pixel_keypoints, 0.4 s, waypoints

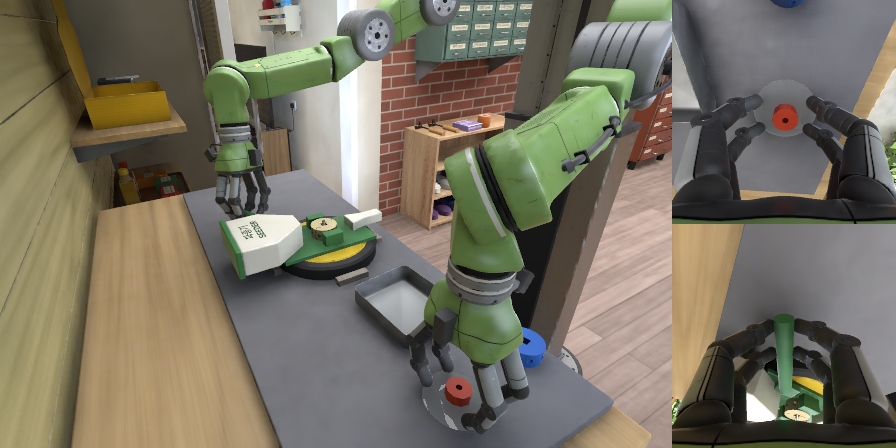R -186 -19 772, 6 95 30, 50 -29 82, 16, tips 18 -16 146, 18 17 146, -18 17 146, -18 -16 146. L 141 190 429, 3 88 48, 54 39 -75, 47, tips 18 32 146, 18 -31 146, -18 -31 146, -18 32 146. Base. Camera 411, -3 -88 -48

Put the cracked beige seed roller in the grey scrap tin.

R402397498406486506413481491t500509497i500486494m500488496r500513495 L635534449636699458604649449t500498500i500502500m500502500r500497500 B500500500
